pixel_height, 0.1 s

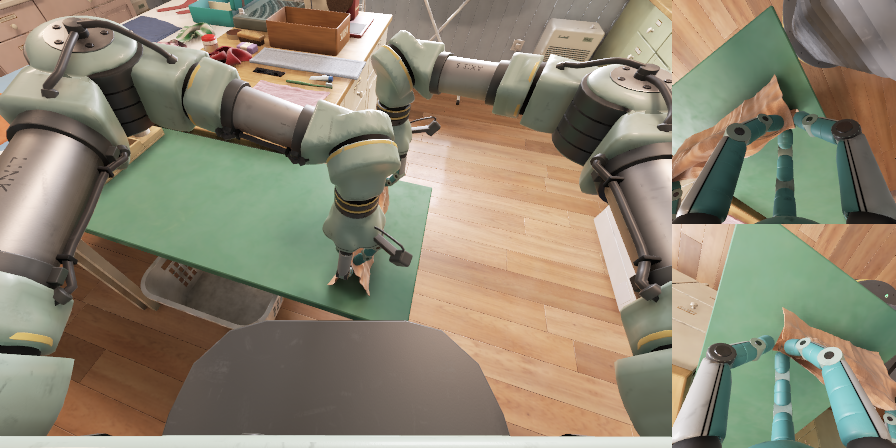R 101 440 475, 1 100 0, -33 0 -94, 11, tips 0 -21 147, 9 4 146, -8 2 146. L 27 442 267, 0 100 1, -33 0 -95, 10, tips 0 21 147, 9 -4 147, -8 -2 146. Base. Head 0 52. Camera 553, 0 79 62, 100 0 0

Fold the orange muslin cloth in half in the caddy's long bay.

R375167139500499500489t500500500i495498498m504500499 L343250138499499500490t500501499i495502498m504500499 B500500500
